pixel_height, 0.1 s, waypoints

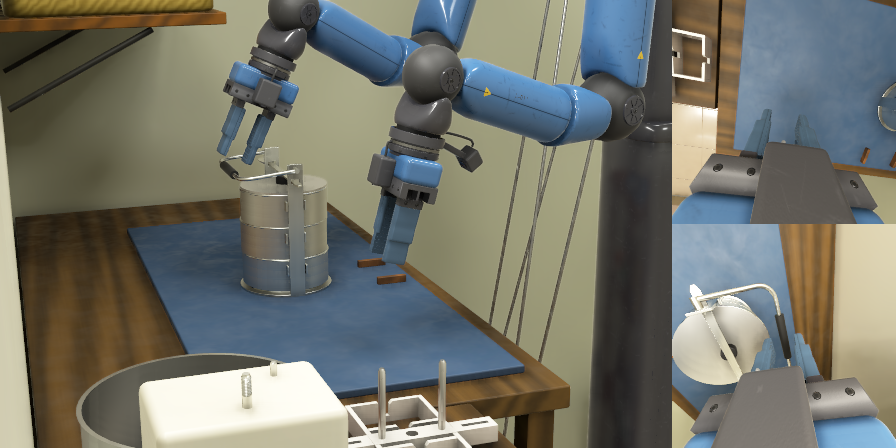R -151 299 1553, -40 91 -13, -87 -42 -28, 30. L 61 378 1295, -25 97 -8, -30 0 95, 36. Base. Camera 523, 0 26 97, 100 1 0

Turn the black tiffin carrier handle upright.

R233163204500500500497 L387248145 B500500500
